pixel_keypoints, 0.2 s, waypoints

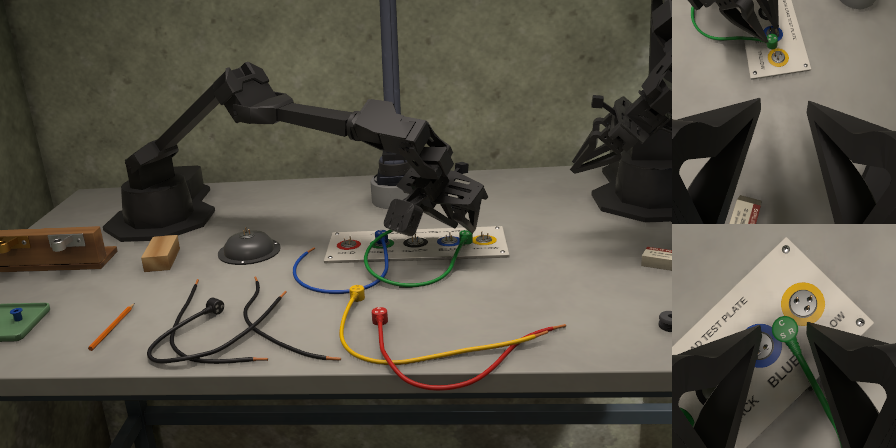R 207 3 1220, 44 64 62, 67 22 -71, 35. L 377 -93 1142, -55 64 54, 35 -40 84, 36. Camera 511, -9 -93 -37

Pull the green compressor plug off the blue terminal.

R597428500611497501637508501 L802325500
